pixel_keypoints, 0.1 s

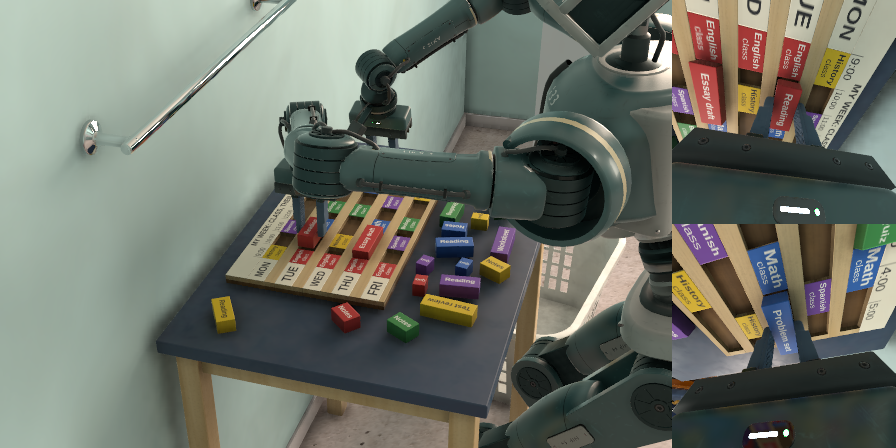R 94 -128 1983, 10 73 67, -95 -14 30, 29. L -43 5 1780, 3 85 52, -94 -15 31, 29. Base. Camera 983, -3 -85 -52

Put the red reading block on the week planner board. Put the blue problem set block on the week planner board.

R542333502556408503538404501 L471419502465506501484510503 B500500500
